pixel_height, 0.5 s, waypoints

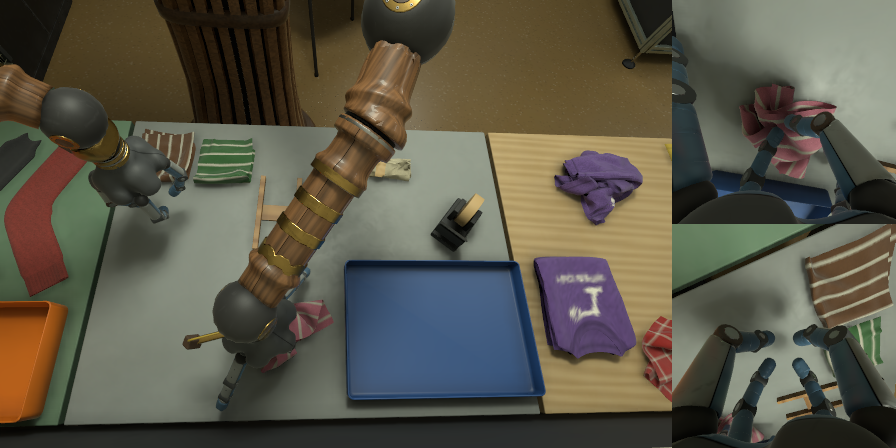R -334 713 341, 1 100 7, 91 -4 42, 44, tips 0 -32 179, 32 0 179, 0 32 179, -32 0 179. L -86 768 65, 0 100 -2, -87 1 50, 8, tips 0 14 179, 146 0 157, 0 -14 179, -145 0 158. Base. Camera 800, 6 93 37, 100 -7 0

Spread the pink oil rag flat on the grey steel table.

R156195088500500500501t500500500i501500500m500500500r499500500 L267333032500500500492t500490501i500500500m500511501r500500500 B500499500
